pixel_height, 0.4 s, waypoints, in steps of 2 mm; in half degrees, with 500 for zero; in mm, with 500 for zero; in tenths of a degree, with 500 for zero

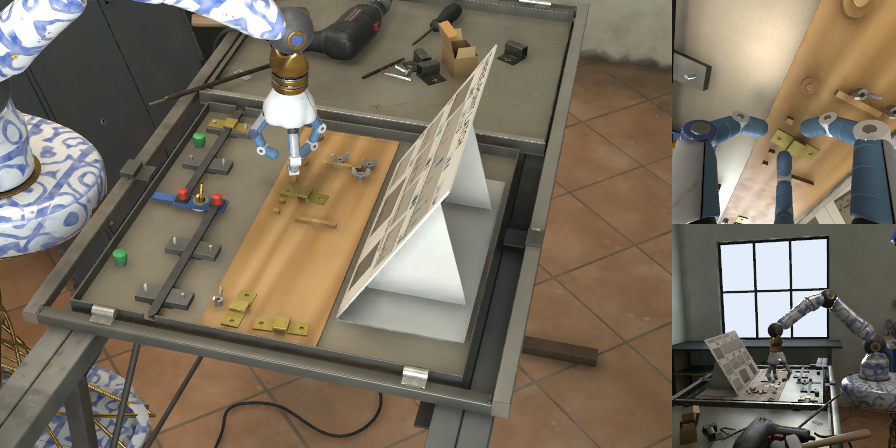R -67 1076 1584, -2 100 1, 94 2 -34, 40, tips 0 -28 132, 24 14 132, -24 14 133. Base. Camera 2024, 1 61 80, 100 -1 0

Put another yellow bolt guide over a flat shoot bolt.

R306183467499501499501t500500500i500500500m500500500 B500500500
